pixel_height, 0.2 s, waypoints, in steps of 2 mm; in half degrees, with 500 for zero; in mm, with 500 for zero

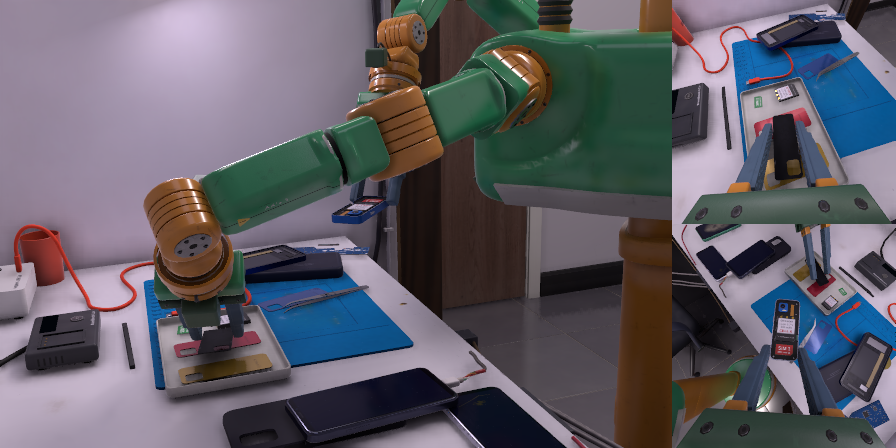R 40 212 923, -22 85 -48, -89 3 45, 39. L -144 310 743, -5 71 70, 100 0 7, 33. Camera 1106, -1 26 97, 100 5 0

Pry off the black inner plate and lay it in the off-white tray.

R374193447500500500490 L216336392499500500510
